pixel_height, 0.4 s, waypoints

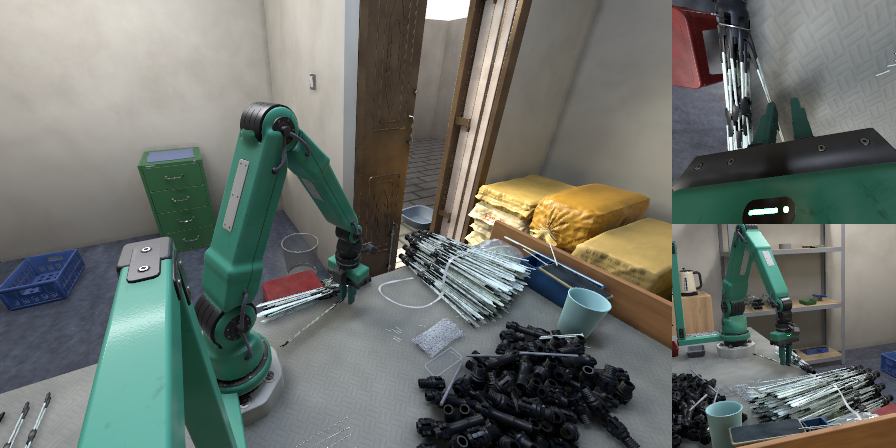R 32 577 633, 0 100 0, 74 0 -67, 20. Camera 615, 0 47 88, 100 0 0

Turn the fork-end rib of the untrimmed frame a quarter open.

R342293040
